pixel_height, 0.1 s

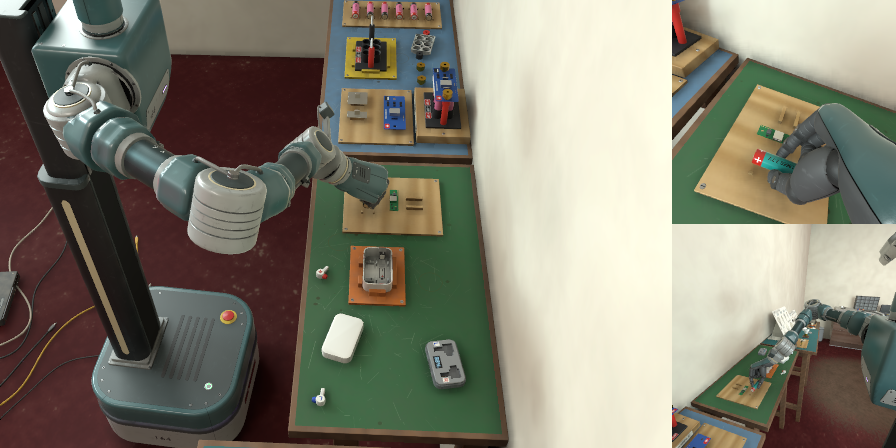R 64 1006 1009, 3 93 37, 100 0 -9, 5, tips 15 32 124, 15 61 126, 7 44 65, -10 41 58, -21 40 53. Base. Camera 1049, 0 74 68, 100 0 0

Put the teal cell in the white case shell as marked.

R368187066501524500495t500508498i501492498m500500499r499501499l500500500 B500500500
